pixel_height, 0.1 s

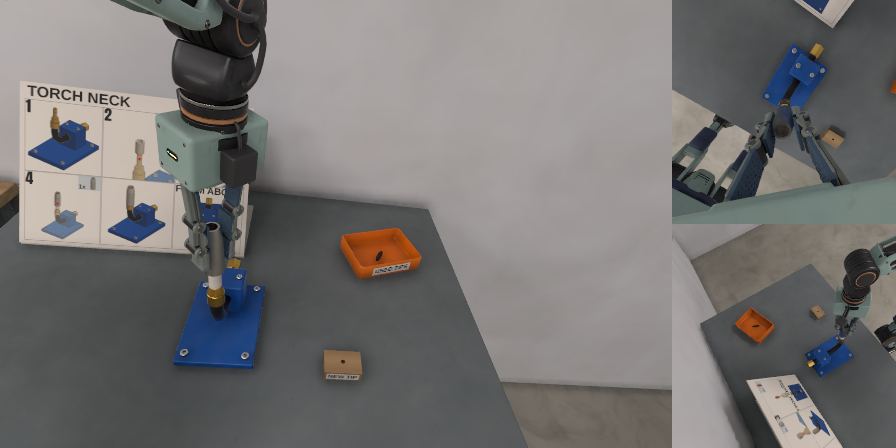R -110 333 373, -6 100 4, 64 0 77, 25. Camera 544, 9 59 81, 99 -15 0

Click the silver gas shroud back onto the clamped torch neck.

R213249207500500501475
